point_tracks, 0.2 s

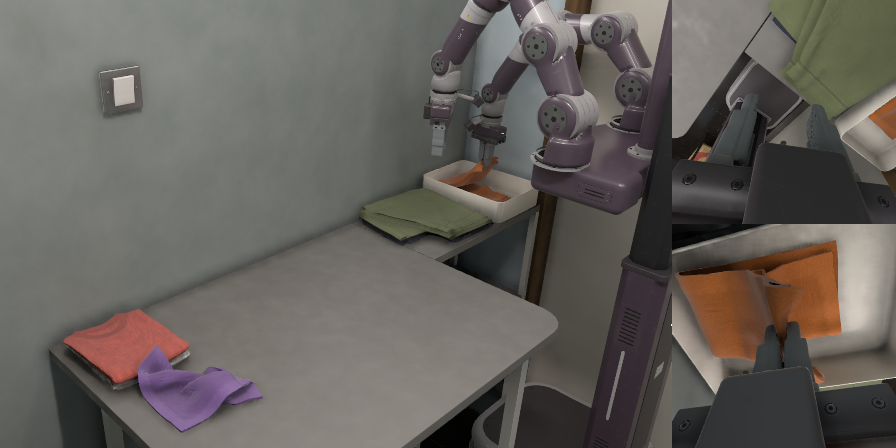R 468 -195 2217, -4 90 44, 68 35 -65, 8. L 269 -199 1849, -3 90 43, 26 -41 87, 49. Base. Camera 1667, 2 -90 -43
0: (489.2, 124.4, 2.165)
1: (480.4, 159.7, 2.226)
2: (487.5, 162.3, 2.208)
10: (442.1, 102.2, 1.797)
11: (439.5, 142.8, 1.879)
12: (436.0, 151.1, 1.819)
base: (0.000, 0.000, 0.000)

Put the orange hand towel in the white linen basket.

0: (489.9, 123.9, 2.162)
1: (481.6, 159.5, 2.222)
2: (488.0, 161.8, 2.206)
